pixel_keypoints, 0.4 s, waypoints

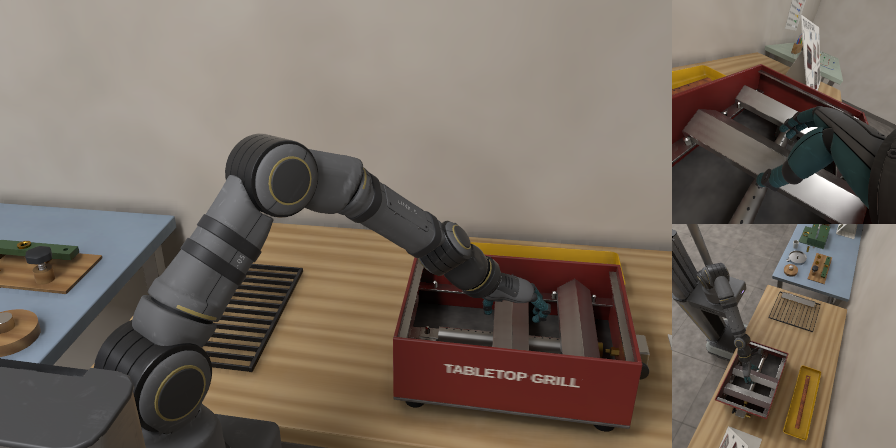R 287 143 1157, 14 59 79, 97 6 -22, 64, tips 13 1 105, 20 77 105, 5 77 105. Base. Camera 1621, -4 -88 -47

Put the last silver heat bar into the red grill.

R644496485615559487672565486t500498500i500502500m500502500 B500500500
